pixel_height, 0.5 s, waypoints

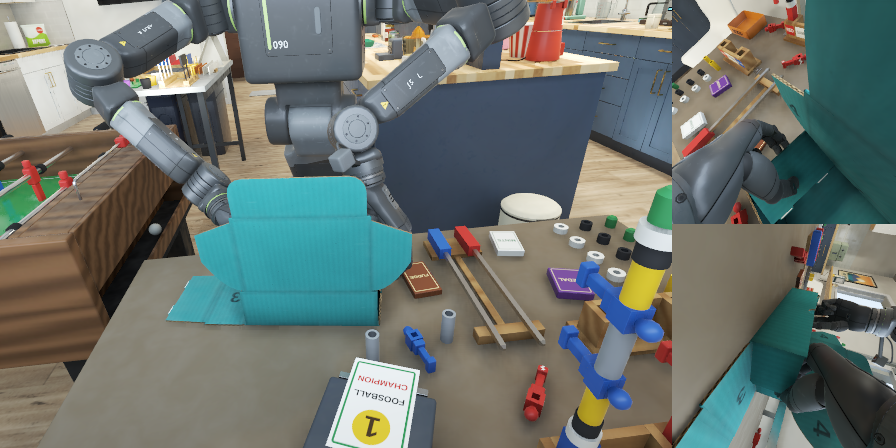R -165 401 541, -3 47 -88, 100 -1 -4, 0, tips 16 43 123, 27 54 126, 4 35 115, -10 43 56, -22 41 51. L 33 383 537, -37 92 -11, -90 -32 30, 42, tips 15 -20 124, 23 -77 125, 6 -76 125, -10 -40 64, -21 -39 58. Base. Camera 450, -3 48 87, 100 5 0

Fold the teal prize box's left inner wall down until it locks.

R250284040502499501500t504531483i491480490m501503502r500500500l501499501 L369276054493487467489t500494499i500507499m500504499r499499498l501500499
